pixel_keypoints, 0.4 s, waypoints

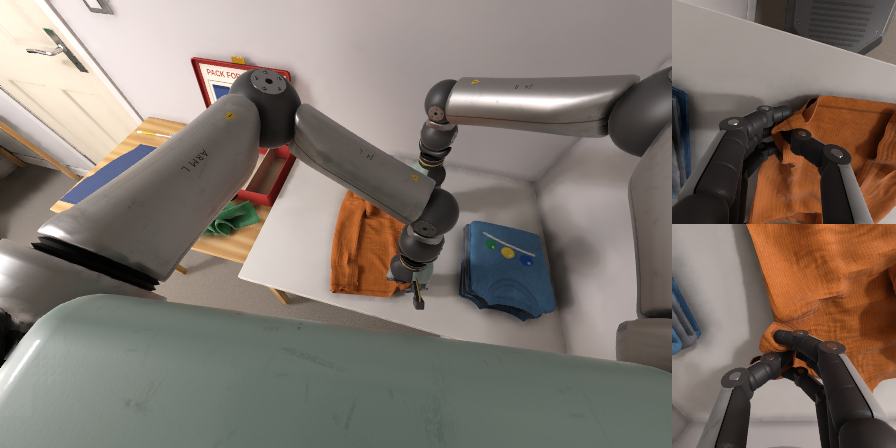R 258 -75 717, 12 56 82, -89 -31 34, 0, tips 0 0 141, 23 -2 142, 0 16 148, -23 -1 142. L 183 149 617, 13 52 85, -99 0 15, 0, tips 0 4 141, 23 -1 142, 0 -14 147, -23 -6 144. Base. Camera 651, 0 -51 -86

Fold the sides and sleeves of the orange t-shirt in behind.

R575412495577457493567456496t500512492i500498500m500480493r500499499 L563556497560581494565581495t500486493i500502499m500515495r500506498 B500500500
